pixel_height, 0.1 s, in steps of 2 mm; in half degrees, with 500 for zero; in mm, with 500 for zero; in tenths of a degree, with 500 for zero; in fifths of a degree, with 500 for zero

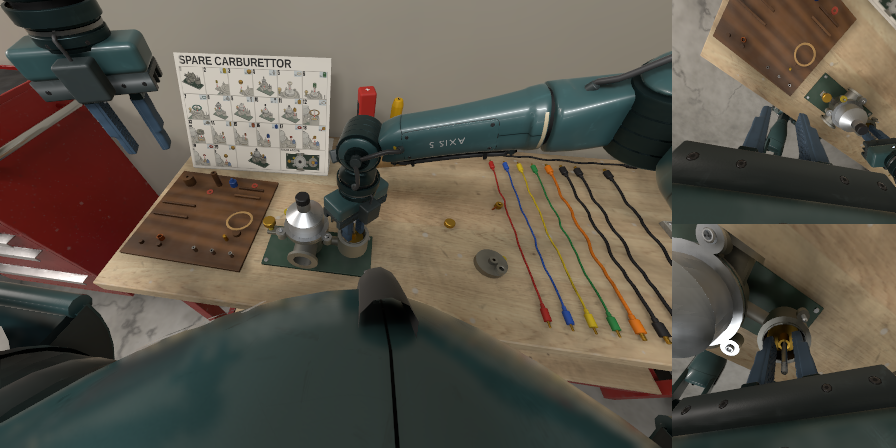R 36 420 300, 0 100 0, 79 0 61, 21. L -267 209 305, -2 100 2, 96 2 27, 33. Base. Head 8 53. Camera 1317, 0 80 60, 100 0 0

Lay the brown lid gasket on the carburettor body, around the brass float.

R353225457500500500506 L154147546499500499540 B500500500
